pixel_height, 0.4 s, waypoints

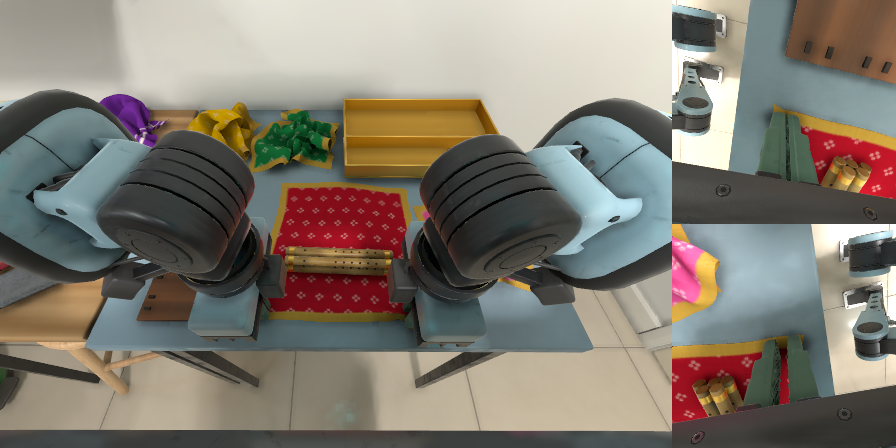R 97 350 114, -1 100 0, 0 0 -100, 9. L -96 350 119, 1 100 1, 0 -1 100, 1. Base. Head 0 54. Camera 363, 0 81 58, 100 0 0

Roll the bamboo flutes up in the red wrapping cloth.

R413311016499500499498 L259307016500500500508 B500500500
